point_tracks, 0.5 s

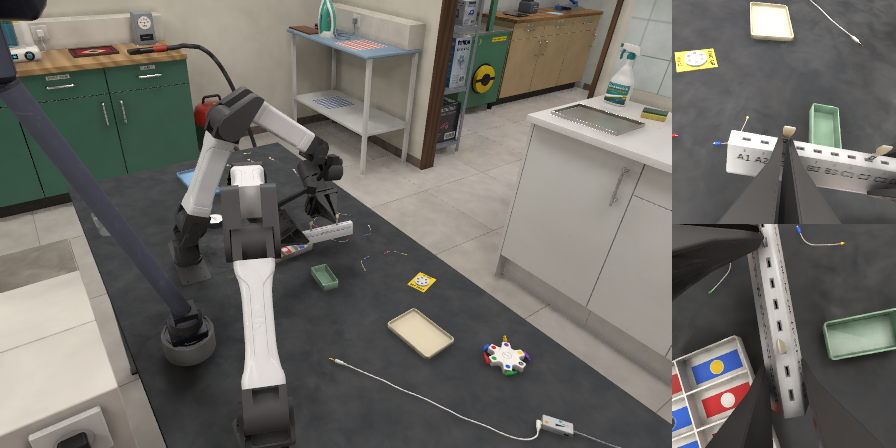R -80 32 1154, 44 62 65, 42 49 -76, 27. L -2 -14 1177, 35 86 -36, -91 22 -36, 4. Camera 727, 3 -85 -53
0: (276.4, 204.6, 1.076)
1: (298.7, 231.2, 1.172)
2: (305.8, 241.0, 1.137)
10: (317.8, 177.5, 1.220)
11: (329.7, 218.3, 1.172)
12: (338.5, 216.2, 1.181)

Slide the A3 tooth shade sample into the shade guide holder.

0: (276.3, 205.0, 1.076)
1: (298.7, 232.1, 1.170)
2: (305.1, 241.0, 1.138)
10: (317.7, 178.6, 1.222)
11: (329.6, 219.3, 1.174)
12: (338.2, 217.3, 1.182)
